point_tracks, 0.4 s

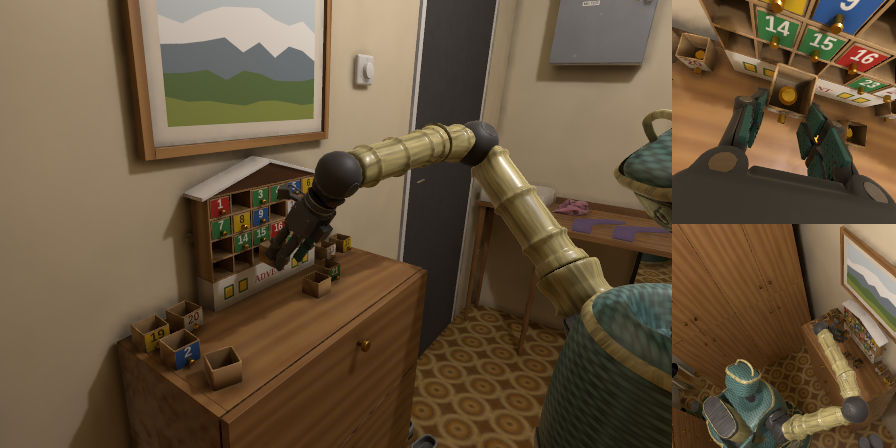R -107 63 873, -48 66 58, 60 -23 76, 49. Camera 468, 3 -95 -32
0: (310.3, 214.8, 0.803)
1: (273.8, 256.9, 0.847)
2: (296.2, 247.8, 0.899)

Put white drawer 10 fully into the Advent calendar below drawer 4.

0: (327.1, 188.3, 0.827)
1: (291.5, 225.5, 0.884)
2: (310.3, 220.2, 0.924)
